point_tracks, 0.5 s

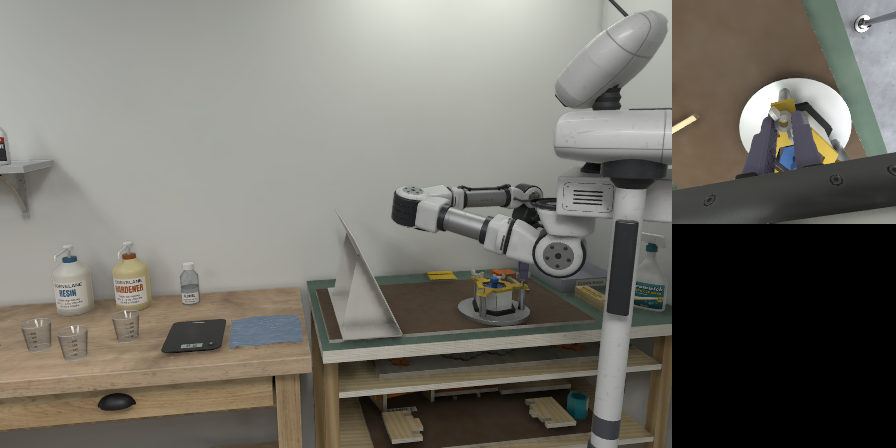R 533 142 1496, 2 98 21, -16 21 -97, 17. Base. Camera 1416, -3 -98 -21
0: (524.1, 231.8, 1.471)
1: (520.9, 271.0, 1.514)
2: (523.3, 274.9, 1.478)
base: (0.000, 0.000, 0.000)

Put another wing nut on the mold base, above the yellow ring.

0: (523.2, 234.5, 1.473)
1: (520.1, 273.9, 1.513)
2: (522.1, 277.2, 1.482)
